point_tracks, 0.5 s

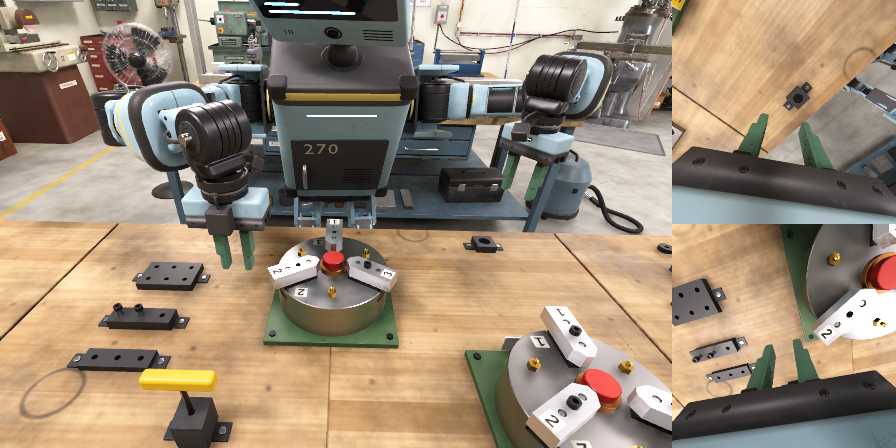R -157 58 550, -1 84 54, 100 4 -5, 26. L 370 -72 696, -2 84 54, -48 -48 73, 44. Base. Camera 480, 2 -84 -54
0: (224.7, 192.3, 0.485)
1: (222.8, 258.5, 0.551)
2: (251.1, 259.9, 0.549)
10: (537.2, 128.7, 0.631)
11: (504.3, 181.3, 0.719)
12: (531.8, 193.9, 0.672)
base: (0.000, 0.000, 0.000)

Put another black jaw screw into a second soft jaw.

0: (141.5, 205.5, 0.486)
1: (148.6, 277.6, 0.536)
2: (176.8, 263.8, 0.565)
10: (537.1, 128.4, 0.631)
11: (504.2, 181.1, 0.719)
12: (531.7, 193.7, 0.672)
